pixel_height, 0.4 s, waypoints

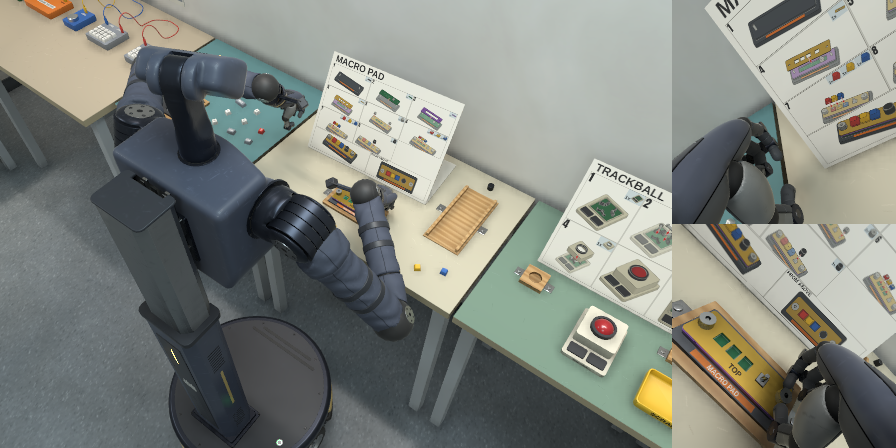R 98 1216 998, 1 100 -1, 44 1 90, 9, tips 18 30 107, 18 63 108, 7 44 65, -9 41 58, -21 40 52. L -127 1123 1275, 0 100 0, -47 1 -88, 17, tips 17 -24 106, 17 -70 108, 6 -43 74, -10 -40 66, -21 -39 59. Base. Camera 1236, -1 78 62, 100 1 0

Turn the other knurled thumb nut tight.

R373212021500400502501t500500499i500501500m500499506r500499504l500498504 L295121113t500500500i500499500m500500500r500500500l500500500 B500500500
